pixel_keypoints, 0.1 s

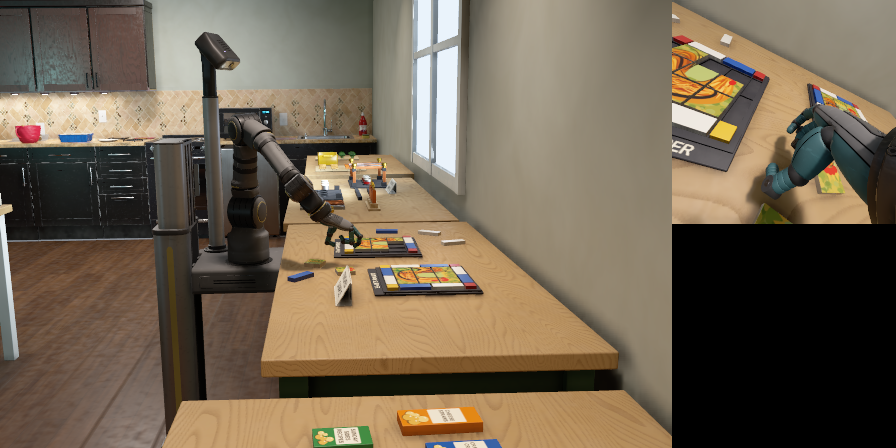R 24 66 1927, 10 88 47, 96 4 -27, 33, tips 13 8 92, 13 71 93, 5 36 62. Base. Camera 476, -1 -98 -19

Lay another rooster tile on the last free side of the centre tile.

R478486491474540495495542492t500500500i501500499m500500500 B500500500
